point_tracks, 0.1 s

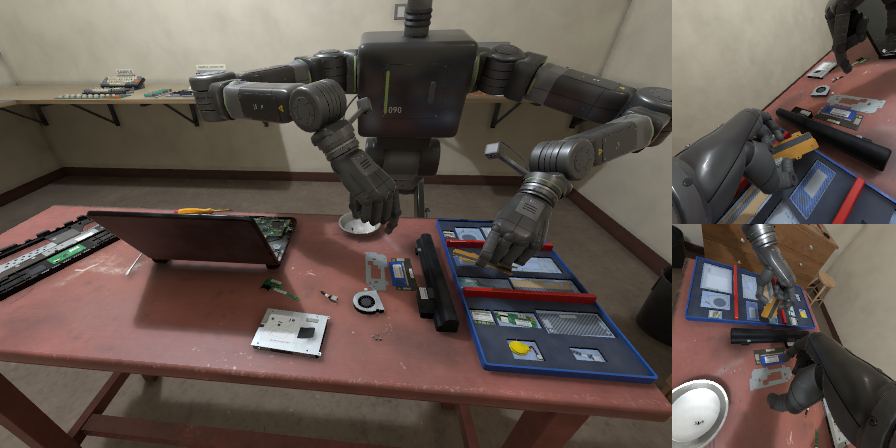R 69 -7 559, 4 76 65, 76 40 -51, 37, tips 15 10 125, 15 82 125, 6 44 74, -10 40 66, -22 39 59. L 260 69 538, -30 81 50, 55 -27 79, 17, tips 17 -24 107, 18 -68 108, 6 -44 66, -10 -42 59, -22 -41 53. Base. Camera 399, -2 -84 -54
0: (374.8, 162.0, 0.481)
1: (359.4, 213.3, 0.574)
2: (384.7, 225.4, 0.544)
3: (0.015, 0.010, 0.125)
4: (0.015, 0.082, 0.125)
5: (0.006, 0.044, 0.074)
6: (-0.010, 0.040, 0.066)
7: (-0.022, 0.039, 0.059)
10: (520.3, 205.1, 0.479)
11: (481.4, 257.7, 0.553)
12: (477.8, 265.3, 0.524)
13: (0.017, -0.024, 0.107)
14: (0.018, -0.068, 0.108)
15: (0.006, -0.044, 0.066)
16: (-0.010, -0.042, 0.059)
17: (-0.022, -0.041, 0.053)
base: (0.000, 0.000, 0.000)

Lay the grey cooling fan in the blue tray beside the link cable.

0: (375.4, 182.0, 0.458)
1: (355.1, 237.3, 0.541)
2: (387.4, 245.3, 0.522)
4: (0.015, 0.084, 0.125)
6: (-0.010, 0.041, 0.066)
7: (-0.021, 0.039, 0.059)
10: (559.8, 203.8, 0.476)
11: (517.6, 262.8, 0.532)
12: (520.4, 268.0, 0.513)
13: (0.016, -0.027, 0.105)
14: (0.019, -0.061, 0.106)
15: (0.006, -0.044, 0.065)
16: (-0.010, -0.042, 0.058)
17: (-0.021, -0.041, 0.053)
